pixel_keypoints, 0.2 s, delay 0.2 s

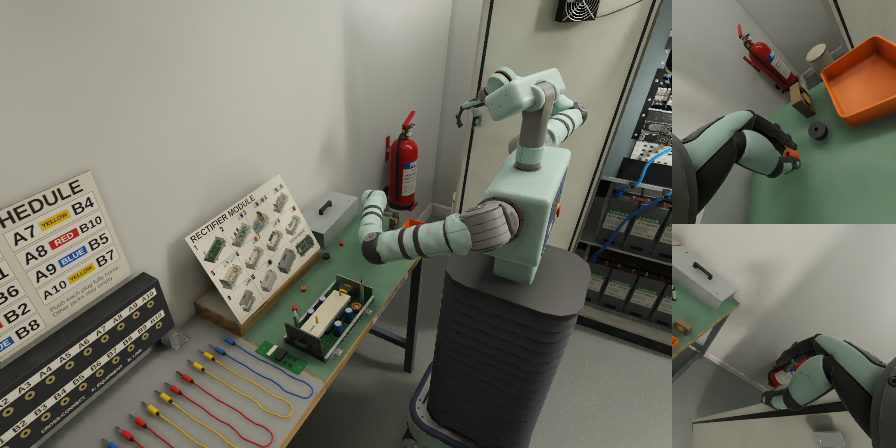R 485 -365 1594, 4 82 57, -74 -36 57, 39, tips 13 14 105, 20 64 106, 5 65 105. L 158 13 1633, 3 82 57, -12 57 -81, 8, tips 13 -28 105, 20 -47 105, 5 -49 105. Base. Camera 995, -4 -82 -57

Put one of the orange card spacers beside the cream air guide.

R633304500t500500500m500499500 L531482435531525440531521435t501492498i499505498m500503499 B500500500
